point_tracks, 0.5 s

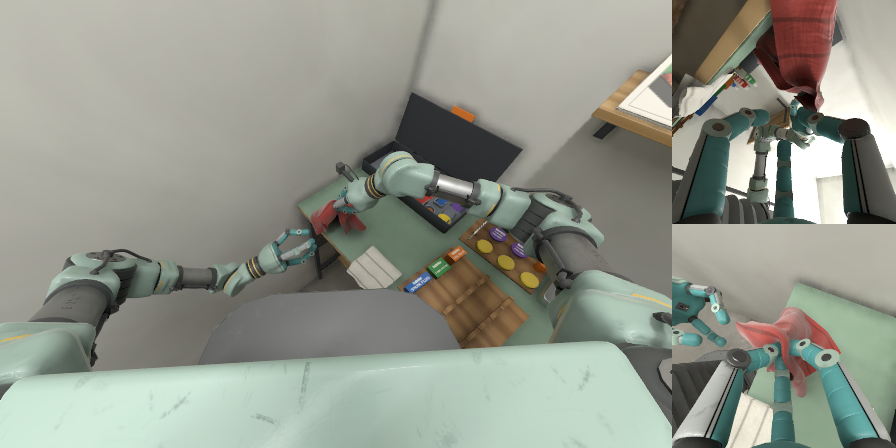R 11 -55 693, -54 22 81, 76 -30 58, 0, tips 0 -7 146, 9 5 148, -6 0 148. L -80 51 689, 89 -44 13, -46 -81 37, 39, tips 0 28 147, 24 -14 146, -24 -14 147. Base. Head -3 56. Camera 1493, 0 -55 -83
0: (364.7, 191.2, 0.595)
1: (336.2, 205.4, 0.687)
2: (341.2, 203.6, 0.699)
3: (0.000, -0.007, 0.146)
4: (0.009, 0.005, 0.148)
5: (-0.006, 0.000, 0.148)
10: (270.5, 259.0, 0.673)
11: (303.9, 231.9, 0.700)
12: (312.3, 248.7, 0.678)
13: (0.000, 0.028, 0.147)
14: (0.024, -0.014, 0.146)
15: (-0.024, -0.014, 0.147)
base: (0.000, 0.000, 0.000)
head: (-0.053, 0.979)

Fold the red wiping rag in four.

0: (377.1, 191.8, 0.595)
1: (335.8, 204.9, 0.654)
2: (349.4, 202.8, 0.700)
3: (0.000, 0.019, 0.128)
4: (-0.028, -0.016, 0.115)
5: (0.031, -0.018, 0.114)
10: (271.8, 248.0, 0.701)
11: (301.9, 220.5, 0.694)
12: (307.5, 236.6, 0.664)
